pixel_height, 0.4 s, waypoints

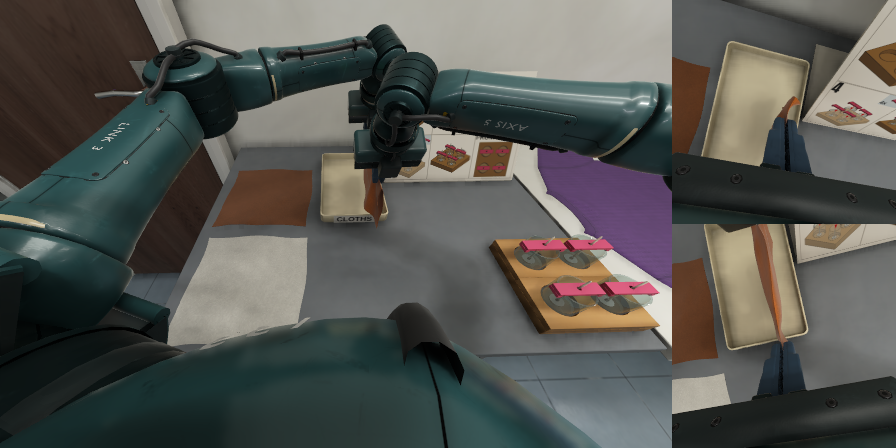R 89 285 383, 3 90 43, 100 -4 2, 2. L 85 283 554, 2 90 43, 100 -4 2, 2. Base. Head 17 49. Camera 453, 0 75 66, 100 0 0

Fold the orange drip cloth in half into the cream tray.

R379163169501500500499 L370126171501500500503 B500500500 E499500
